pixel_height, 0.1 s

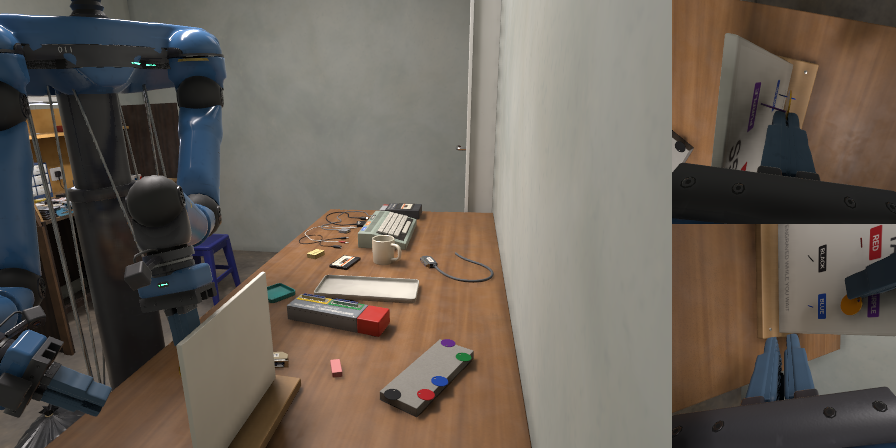R -347 383 531, 80 58 15, 58 -81 0, 9. L -224 344 574, 17 96 -23, -94 23 24, 1. Camera 521, -1 27 96, 100 5 0

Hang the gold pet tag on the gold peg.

R095398139500500500501 L186352174496500502499
